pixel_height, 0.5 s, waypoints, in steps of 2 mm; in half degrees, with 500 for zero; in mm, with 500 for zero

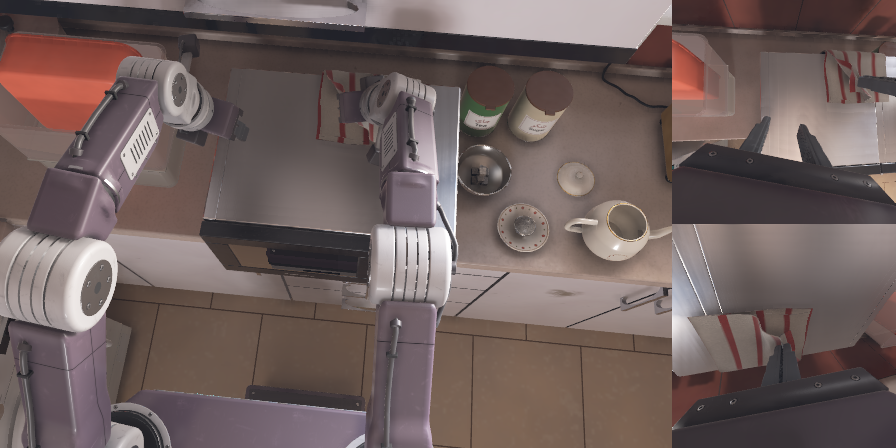R 31 880 526, -23 85 48, -97 -16 -19, 2. L -183 811 446, 13 94 31, 94 -2 -33, 47. Camera 2122, 0 95 32, 100 0 0

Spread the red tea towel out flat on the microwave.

R381101628507499524498 L285118642511507497500
